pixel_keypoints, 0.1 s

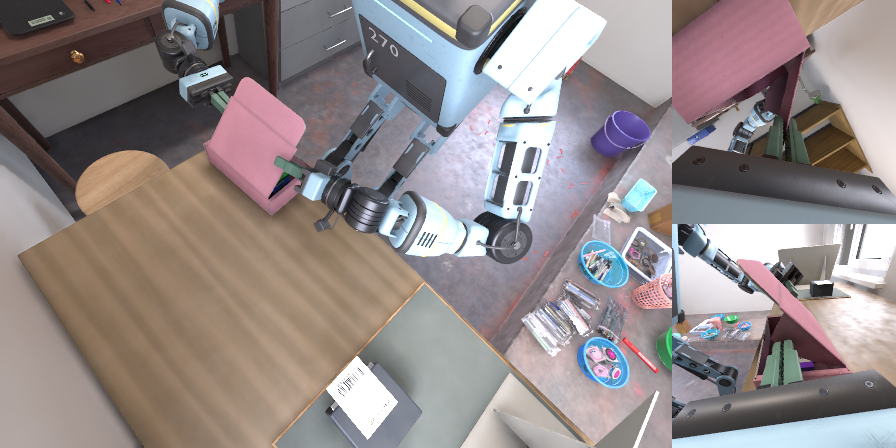R -236 -253 746, 69 72 -5, -62 56 -55, 3. L -113 -130 678, -83 -49 26, -37 15 -92, 6. Base. Camera 1448, 15 -44 -89

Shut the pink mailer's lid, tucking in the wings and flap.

R365285518403335521394341516 L494447525447407523450409515 B500500500
